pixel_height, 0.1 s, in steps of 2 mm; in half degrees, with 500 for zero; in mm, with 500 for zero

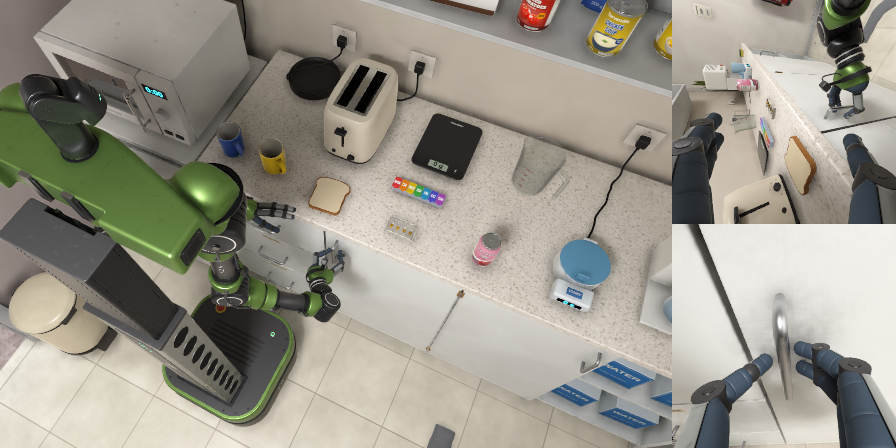R -30 1612 730, 39 36 85, 91 0 -42, 23, tips 0 -21 145, 12 19 147, -12 20 147. L -179 1335 712, 90 42 -12, -41 91 10, 126, tips 0 75 145, 12 -74 147, -12 -74 147. Camera 2430, -1 88 47, 100 1 0

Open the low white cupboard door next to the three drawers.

R333253409500500500491t500505500i500494500m500494500 L281221547
